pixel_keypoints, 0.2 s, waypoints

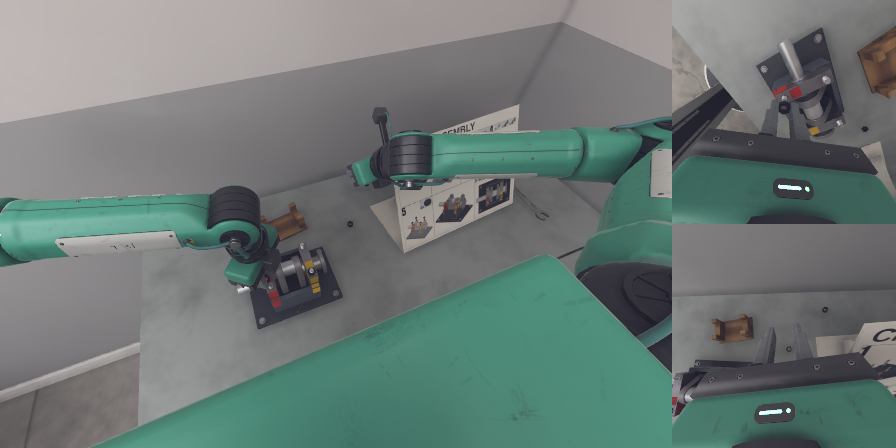R 52 -128 665, -36 -7 93, 86 -42 30, 25. L -146 112 569, 0 59 81, 28 -78 56, 16. Base. Head -22 54. Camera 684, 0 -58 -81

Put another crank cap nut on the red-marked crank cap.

R546410500 L417540521434577510429589526 E500500
